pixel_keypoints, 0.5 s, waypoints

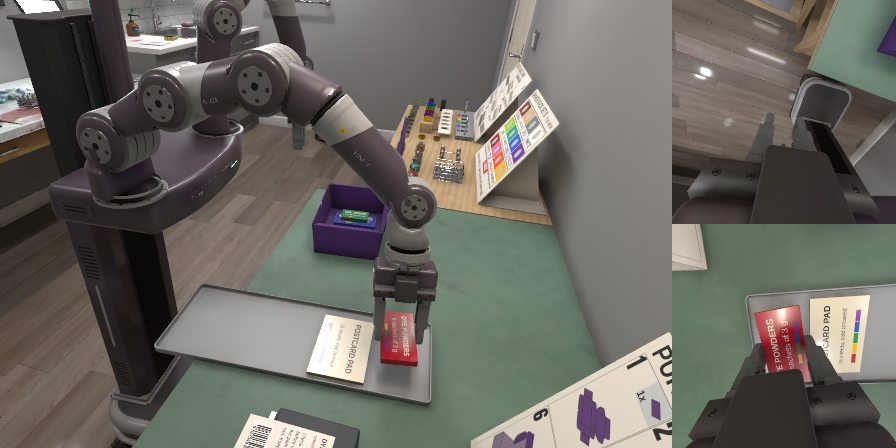R 103 178 700, -5 95 32, -100 -7 6, 56. L -112 -244 1282, -5 86 51, -12 50 -86, 28. Base. Camera 574, 5 -86 -51

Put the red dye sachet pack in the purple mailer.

R528494564546583583513597542 L462319500 B500500500
